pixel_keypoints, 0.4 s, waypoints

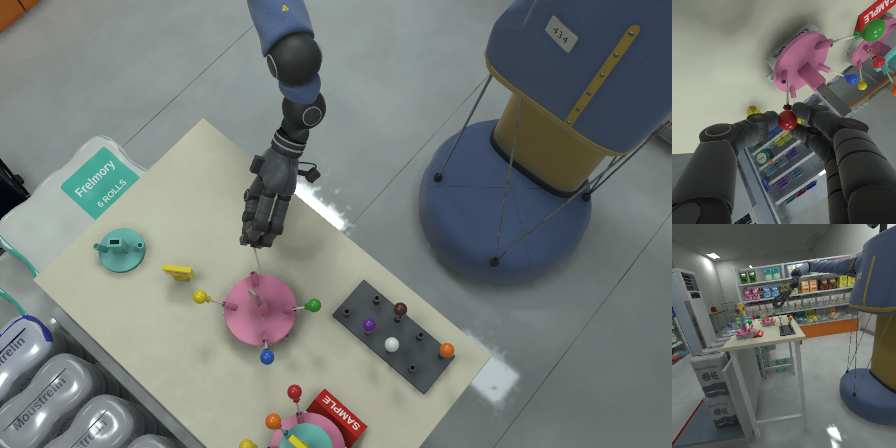R -160 15 1334, -40 83 39, 34 53 -78, 14, tips 0 -17 176, 15 19 178, -15 18 177. Base. Camera 2260, 1 -33 -94

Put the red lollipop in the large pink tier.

R433429501408502497409511505t500519492i500482493m500485494 B500500500
